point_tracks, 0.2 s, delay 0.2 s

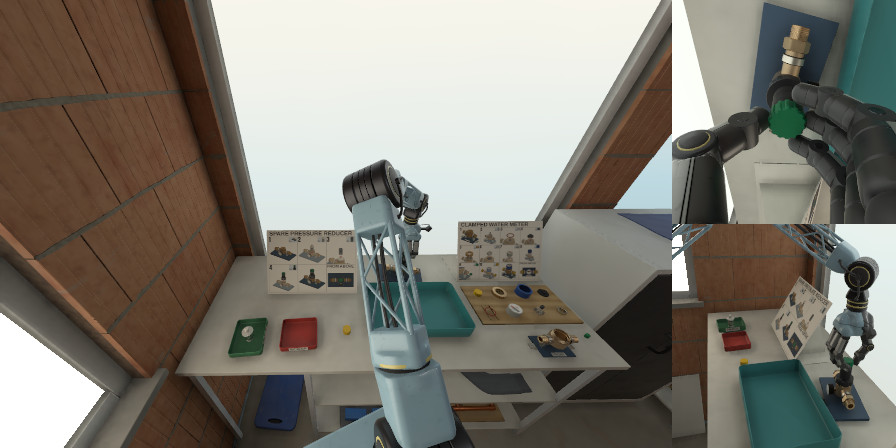R 325 136 1078, -1 83 55, -1 55 -83, 34, tips 0 -26 175, 30 16 175, 0 31 178, -30 16 175. Camera 858, 0 -84 -55
0: (407.2, 230.9, 1.012)
1: (401.3, 247.7, 1.100)
2: (404.0, 255.0, 1.056)
3: (0.000, -0.026, 0.175)
4: (0.030, 0.016, 0.175)
5: (0.000, 0.031, 0.178)
6: (-0.030, 0.016, 0.175)

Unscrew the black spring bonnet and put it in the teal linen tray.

0: (406.9, 231.1, 1.009)
1: (398.8, 249.5, 1.087)
2: (405.9, 253.3, 1.064)
3: (0.000, -0.012, 0.171)
4: (0.030, 0.017, 0.176)
5: (0.000, 0.016, 0.175)
6: (-0.030, 0.017, 0.176)
